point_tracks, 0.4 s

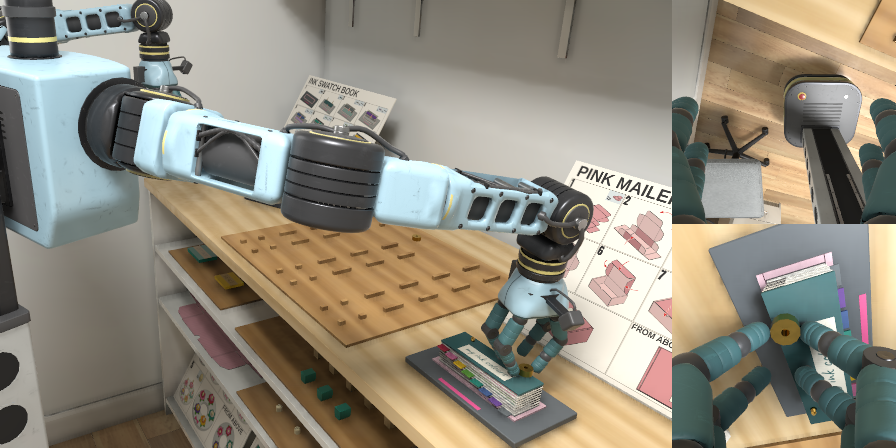R 250 181 862, -7 90 43, -96 6 -27, 19, tips 18 -17 131, 19 18 131, -19 16 131, -19 -18 131. L -374 -211 1334, -4 93 36, 79 25 -56, 112, tips 19 66 131, 19 -66 131, -19 -66 131, -19 66 131. Base. Camera 538, 4 -93 -36
0: (536.3, 280.1, 0.810)
1: (530.9, 353.9, 0.867)
2: (505.5, 357.3, 0.857)
3: (0.018, -0.017, 0.131)
4: (0.019, 0.018, 0.131)
5: (-0.019, 0.016, 0.131)
6: (-0.019, -0.018, 0.131)
10: (154.4, 65.3, 1.291)
11: (178.3, 128.5, 1.297)
12: (139.0, 118.4, 1.372)
13: (0.019, 0.066, 0.131)
14: (0.019, -0.066, 0.131)
15: (-0.019, -0.066, 0.131)
16: (-0.019, 0.066, 0.131)
base: (0.000, 0.000, 0.000)

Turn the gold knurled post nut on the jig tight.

0: (539.1, 280.9, 0.809)
1: (530.2, 356.6, 0.862)
2: (515.3, 355.8, 0.862)
3: (0.018, -0.008, 0.128)
4: (0.019, 0.004, 0.126)
5: (-0.019, 0.002, 0.126)
6: (-0.019, -0.003, 0.126)
10: (154.6, 65.3, 1.291)
11: (178.5, 128.5, 1.297)
12: (139.2, 118.4, 1.371)
